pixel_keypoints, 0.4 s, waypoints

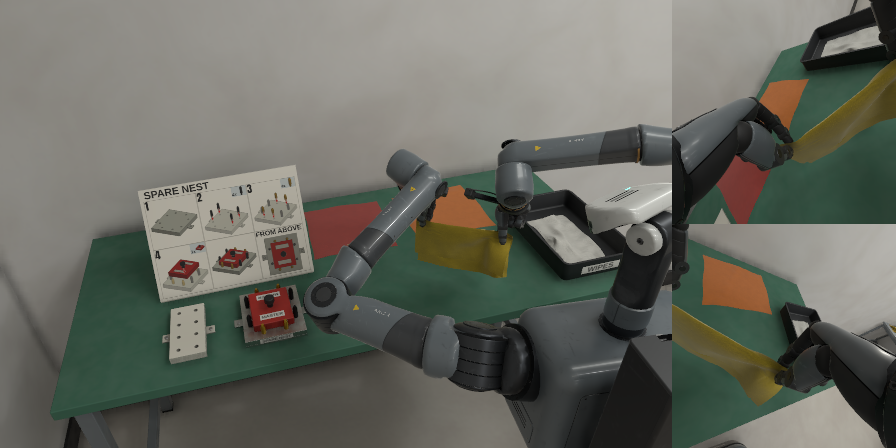R 402 28 1268, 3 84 54, 45 -50 74, 0, tips 15 37 124, 24 50 125, 6 45 64, -14 43 56. L 224 -9 1342, 4 84 54, -44 50 -74, 0, tips 17 -40 122, 24 -54 123, 6 -45 63, -14 -43 57. Base. Camera 1778, -6 -82 -58

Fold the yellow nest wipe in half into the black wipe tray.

R662456479653526478657518481t503512497i499490496m500500500r500500500 L584425497579491497582486496t500495498i500505499m500500500r500500500 B500500500
